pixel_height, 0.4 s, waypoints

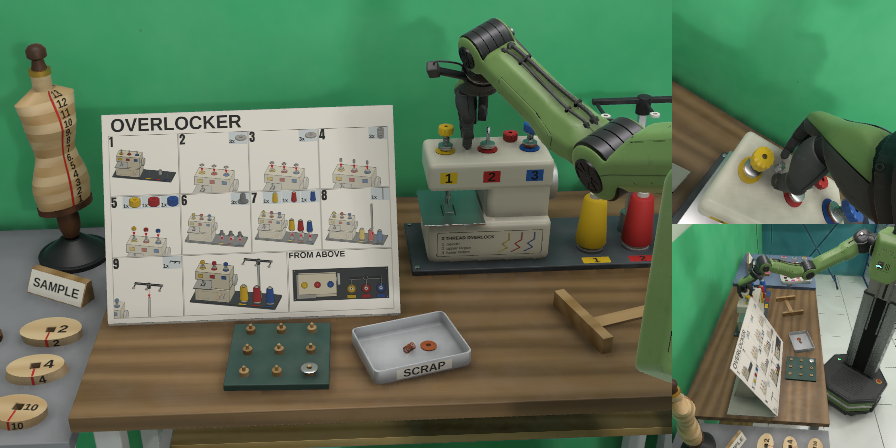R 206 641 1457, 0 100 0, 3 0 100, 14, tips 15 26 124, 15 67 125, 7 43 74, -10 40 66. Base. Camera 856, -1 48 87, 100 3 0

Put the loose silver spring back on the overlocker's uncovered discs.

R465136214500500500492t500506500i500495500m500500500r500500500
